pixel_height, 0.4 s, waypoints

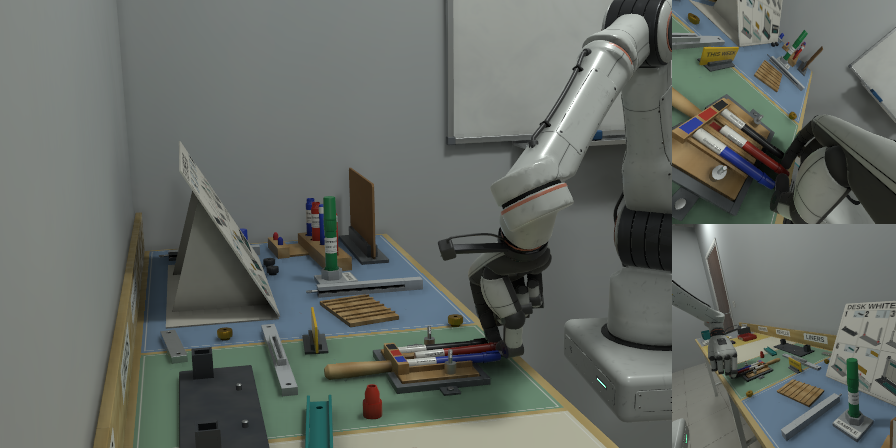R 227 469 1248, 12 99 2, -14 0 99, 2, tips 24 49 154, 26 80 157, 9 64 89, -15 61 79, -31 60 72. Base. Camera 483, -1 21 98, 100 3 0

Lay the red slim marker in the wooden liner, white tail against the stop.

R502352015500500500509t500493500i499508499m500500504r500499503l500500502 B500500500
